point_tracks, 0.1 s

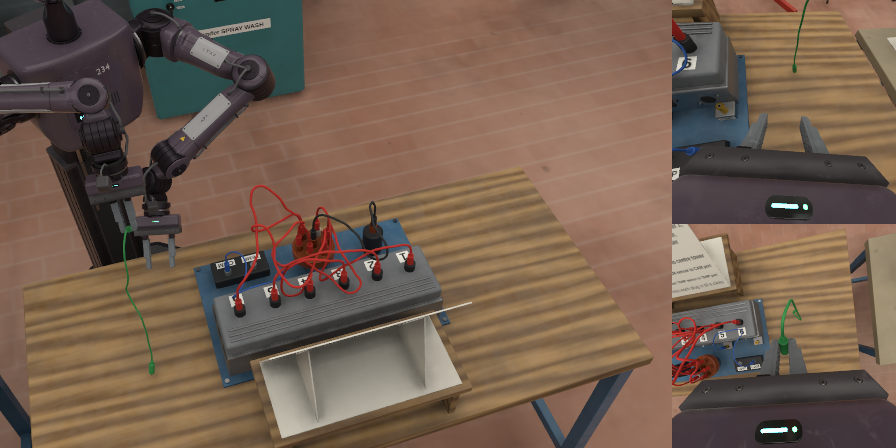R -437 2 1527, 11 85 52, -97 20 -13, 12. L -439 99 1820, 6 100 6, -100 6 -6, 46. Base. Camera 1590, 1 -65 -76
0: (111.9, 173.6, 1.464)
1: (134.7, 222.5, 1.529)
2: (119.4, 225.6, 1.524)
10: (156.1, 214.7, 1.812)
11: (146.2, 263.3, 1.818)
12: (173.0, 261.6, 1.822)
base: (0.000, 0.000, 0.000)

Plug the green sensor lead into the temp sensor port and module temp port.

0: (112.4, 168.3, 1.465)
1: (132.1, 218.4, 1.527)
2: (122.4, 220.6, 1.523)
10: (156.6, 215.5, 1.815)
11: (146.5, 264.0, 1.821)
12: (173.3, 262.4, 1.825)
